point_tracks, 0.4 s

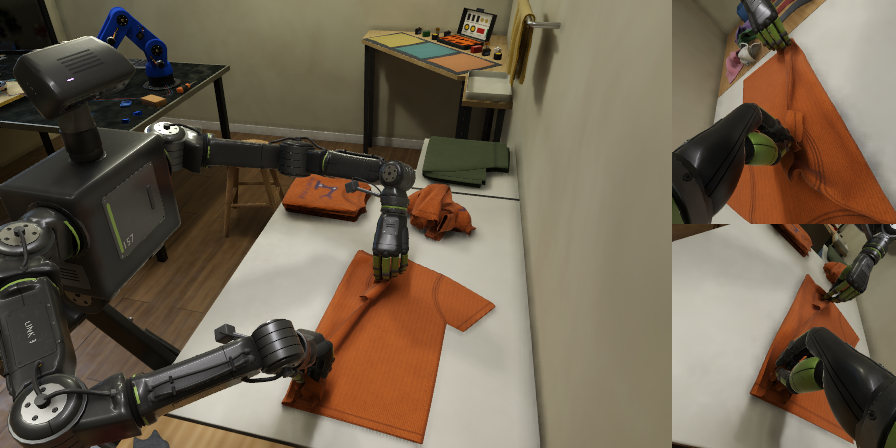R -64 281 908, 1 83 56, 32 -53 78, 0, tips 15 44 122, 20 58 125, 3 56 125, -12 53 122, -27 55 109. L 106 110 1132, 1 83 56, 20 -55 81, 0, tips 17 -52 120, 23 -58 127, 4 -52 125, -12 -47 122, -28 -49 109. Base. Camera 776, -2 -83 -56
0: (296.8, 329.1, 0.841)
1: (298.3, 379.4, 0.901)
2: (302.4, 371.0, 0.916)
3: (0.015, 0.044, 0.122)
4: (0.020, 0.058, 0.125)
5: (0.003, 0.056, 0.125)
6: (-0.012, 0.053, 0.122)
7: (-0.027, 0.055, 0.109)
10: (383.0, 228.0, 1.065)
11: (381.4, 268.1, 1.141)
12: (380.3, 273.6, 1.124)
13: (0.017, -0.052, 0.120)
14: (0.023, -0.058, 0.127)
15: (0.004, -0.052, 0.125)
16: (-0.012, -0.047, 0.122)
17: (-0.028, -0.049, 0.109)
base: (0.000, 0.000, 0.000)

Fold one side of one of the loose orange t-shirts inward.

0: (289.5, 323.3, 0.841)
1: (291.5, 373.9, 0.900)
2: (295.7, 365.7, 0.916)
3: (0.017, 0.058, 0.116)
4: (0.020, 0.048, 0.122)
5: (0.004, 0.052, 0.123)
6: (-0.012, 0.054, 0.122)
7: (-0.027, 0.054, 0.109)
10: (366.8, 214.8, 1.058)
11: (365.8, 256.0, 1.134)
12: (365.0, 261.4, 1.117)
13: (0.018, -0.061, 0.116)
14: (0.020, -0.040, 0.120)
15: (0.004, -0.048, 0.123)
